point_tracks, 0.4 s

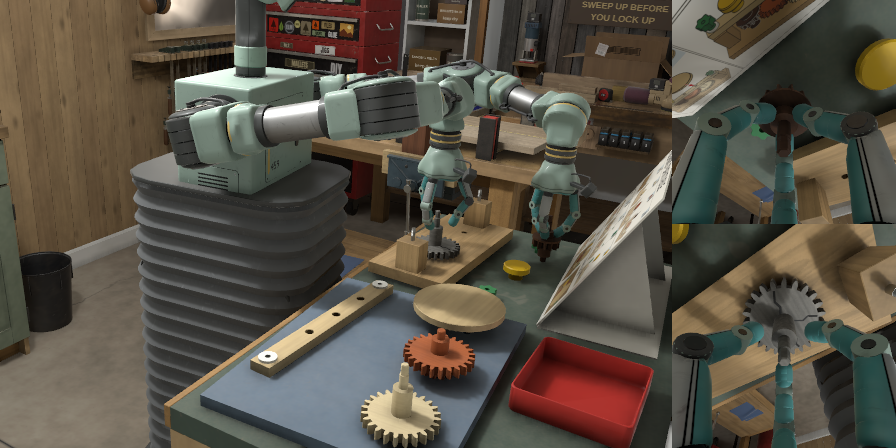R 204 -10 1356, -4 94 35, -100 -7 7, 43, tips 0 -29 146, 26 15 147, -26 15 146. L 441 13 1403, -4 94 35, -58 27 -77, 19, tips 0 18 145, 15 -8 145, -16 -9 145. Base. Camera 565, 4 -93 -35
0: (442.3, 159.9, 1.315)
1: (452.6, 218.8, 1.354)
2: (420.9, 216.7, 1.359)
3: (0.000, -0.029, 0.146)
4: (0.026, 0.015, 0.147)
5: (-0.026, 0.015, 0.146)
10: (556.0, 173.8, 1.360)
11: (544.0, 231.9, 1.387)
12: (550.3, 226.7, 1.418)
13: (0.000, 0.018, 0.145)
14: (0.015, -0.008, 0.145)
15: (-0.016, -0.009, 0.145)
base: (0.000, 0.000, 0.000)

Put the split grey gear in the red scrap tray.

0: (440.7, 171.5, 1.323)
1: (451.1, 229.6, 1.363)
2: (419.6, 227.6, 1.368)
10: (556.0, 173.7, 1.360)
11: (545.1, 230.8, 1.393)
12: (549.0, 227.6, 1.412)
13: (-0.001, -0.004, 0.133)
14: (-0.005, 0.004, 0.133)
15: (0.009, 0.010, 0.126)
